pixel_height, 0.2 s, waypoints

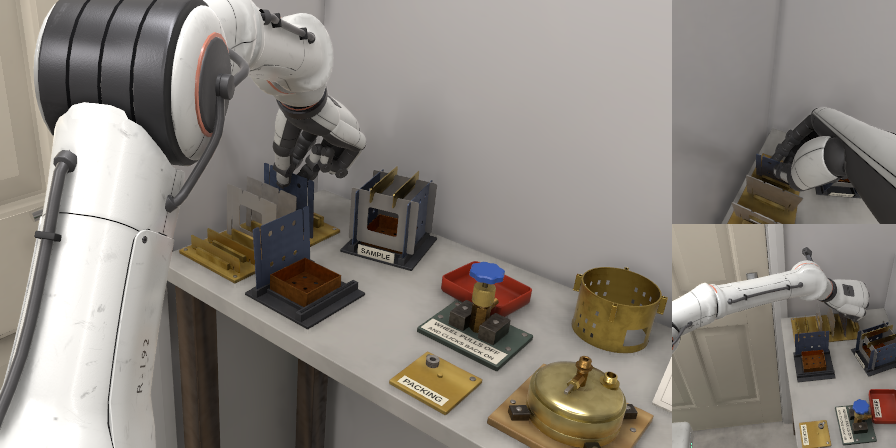R -50 429 1025, -31 91 27, 66 0 75, 0, tips 21 58 176, 34 75 178, 8 76 177, -14 58 87, -30 57 78. Base. Camera 523, 2 45 90, 100 -5 0

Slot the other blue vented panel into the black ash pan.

R289168102500500500501t503526490i496486494m499491495r500501497l500501498
